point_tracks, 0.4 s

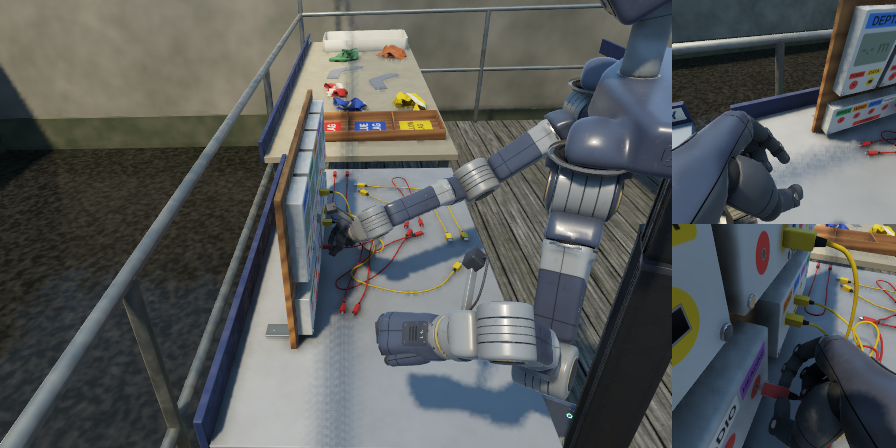R -16 71 1307, -50 70 51, 7 -56 83, 2, tips 17 34 106, 21 57 109, 6 45 63, -10 43 56, -22 42 51. L 107 181 775, 7 34 94, 99 6 -10, 15, tips 15 -26 124, 15 -68 126, 7 -43 74, -10 -40 66, -22 -39 59. Base. Camera 809, -3 -85 -53
0: (351.7, 218.1, 1.245)
1: (329.0, 251.1, 1.298)
2: (329.6, 246.4, 1.316)
3: (0.017, 0.034, 0.106)
4: (0.021, 0.057, 0.109)
5: (0.006, 0.045, 0.063)
6: (-0.010, 0.043, 0.056)
7: (-0.022, 0.042, 0.051)
10: (404.8, 322.3, 0.663)
11: (410.6, 334.0, 0.774)
12: (389.4, 332.3, 0.777)
13: (0.015, -0.026, 0.124)
14: (0.015, -0.068, 0.126)
15: (0.007, -0.043, 0.074)
16: (-0.010, -0.040, 0.066)
17: (-0.022, -0.039, 0.059)
base: (0.000, 0.000, 0.000)

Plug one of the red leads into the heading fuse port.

0: (351.4, 218.1, 1.244)
1: (328.6, 251.0, 1.296)
2: (329.2, 246.6, 1.313)
3: (0.021, 0.050, 0.098)
4: (0.022, 0.040, 0.097)
6: (-0.011, 0.043, 0.056)
7: (-0.022, 0.042, 0.050)
10: (404.9, 322.8, 0.663)
11: (410.7, 334.4, 0.773)
12: (389.4, 332.6, 0.777)
13: (0.015, -0.026, 0.125)
14: (0.015, -0.067, 0.126)
17: (-0.021, -0.040, 0.058)
